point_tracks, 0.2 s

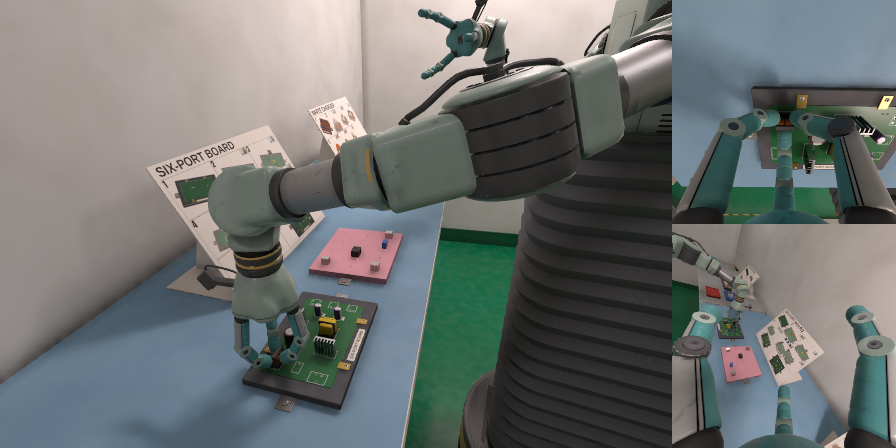R 249 -441 869, -78 37 -51, -61 -24 75, 142, tips 0 -82 147, 71 41 147, -71 41 147. L -90 189 524, 5 90 42, -21 -40 89, 15, tips 0 16 146, 13 -7 146, -14 -7 146. Base. Camera 420, -6 -91 -42
0: (466.0, 37.0, 0.931)
1: (466.7, 36.9, 0.808)
2: (411.4, 46.2, 0.930)
3: (0.000, -0.082, 0.147)
4: (0.071, 0.041, 0.147)
5: (-0.071, 0.041, 0.147)
10: (262.5, 283.6, 0.473)
11: (273.4, 343.4, 0.539)
12: (274.7, 360.6, 0.508)
13: (0.000, 0.016, 0.146)
14: (0.013, -0.007, 0.146)
15: (-0.014, -0.007, 0.146)
base: (0.000, 0.000, 0.000)

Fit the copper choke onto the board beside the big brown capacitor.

0: (466.1, 36.9, 0.930)
1: (466.7, 36.8, 0.808)
2: (411.4, 46.2, 0.930)
10: (262.3, 285.1, 0.474)
11: (273.5, 348.0, 0.533)
12: (274.3, 358.0, 0.515)
13: (0.000, 0.011, 0.144)
14: (0.005, -0.003, 0.142)
15: (-0.007, -0.003, 0.143)
